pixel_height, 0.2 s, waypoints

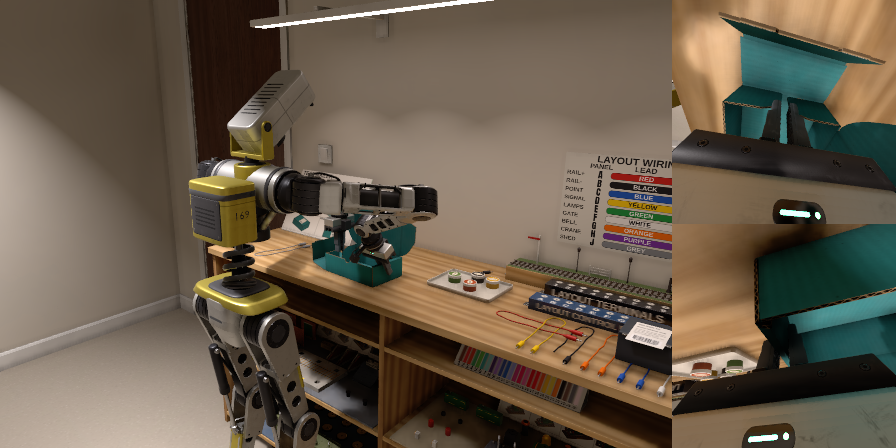R 166 605 1634, 36 86 37, -69 -2 72, 12. L 9 578 1797, 0 100 -1, 72 1 69, 10. Base. Camera 647, 0 26 97, 100 1 0

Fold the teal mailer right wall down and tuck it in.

R386269041498500499494 L338250059500500501503 B500500500
